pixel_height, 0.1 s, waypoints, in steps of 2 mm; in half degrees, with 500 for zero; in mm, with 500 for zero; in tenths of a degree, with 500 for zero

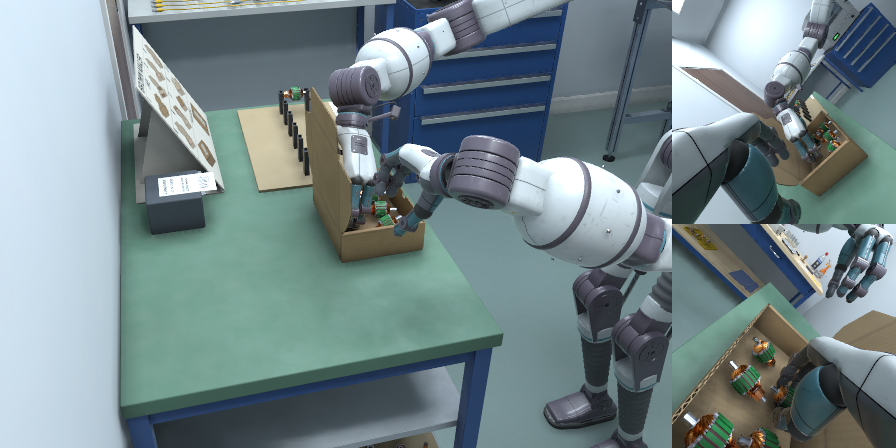R 22 745 1185, -24 97 -4, 17 0 -99, 30, tips 22 39 152, 34 88 154, 8 90 154. L 96 606 978, -42 87 25, 24 37 -90, 62, tips 21 -17 153, 34 -99 154, 9 -99 154. Base. Camera 1656, 0 55 84, 100 0 0

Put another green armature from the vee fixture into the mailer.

R347210456501500501504t500497499i500503500m500502500 L394206525499500499501t500500500i500501500m500500500 B500500500
